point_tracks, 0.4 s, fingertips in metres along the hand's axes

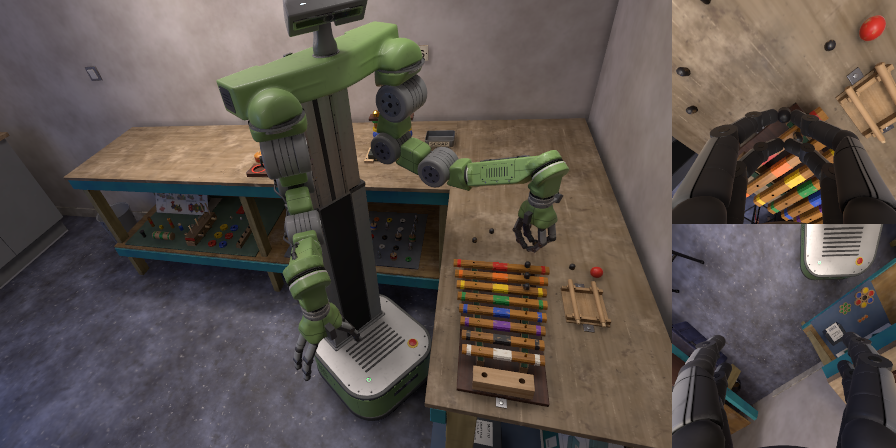R -18 297 939, 15 77 62, 79 -48 39, 126, tips 18 -74 147, 18 74 147, -18 74 147, -18 -74 147. L 557 56 1142, 16 76 63, 51 48 -71, 11, tips 18 13 147, 18 -14 147, -18 -7 144, -18 8 144. Base. Camera 955, -15 -77 -62
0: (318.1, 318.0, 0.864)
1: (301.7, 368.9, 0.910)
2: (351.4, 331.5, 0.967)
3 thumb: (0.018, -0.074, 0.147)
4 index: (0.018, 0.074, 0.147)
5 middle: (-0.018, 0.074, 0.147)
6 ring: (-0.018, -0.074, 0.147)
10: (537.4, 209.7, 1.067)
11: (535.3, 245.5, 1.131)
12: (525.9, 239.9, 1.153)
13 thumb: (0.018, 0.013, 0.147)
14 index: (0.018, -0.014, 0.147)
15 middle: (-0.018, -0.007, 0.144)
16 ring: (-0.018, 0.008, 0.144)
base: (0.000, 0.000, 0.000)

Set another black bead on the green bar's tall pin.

0: (318.0, 318.1, 0.864)
1: (301.7, 369.1, 0.910)
2: (351.4, 331.6, 0.967)
10: (532.4, 234.5, 1.000)
11: (528.1, 270.3, 1.068)
12: (522.7, 265.6, 1.083)
13 thumb: (0.018, 0.008, 0.145)
14 index: (0.018, -0.006, 0.144)
15 middle: (-0.018, -0.006, 0.144)
16 ring: (-0.018, 0.007, 0.144)
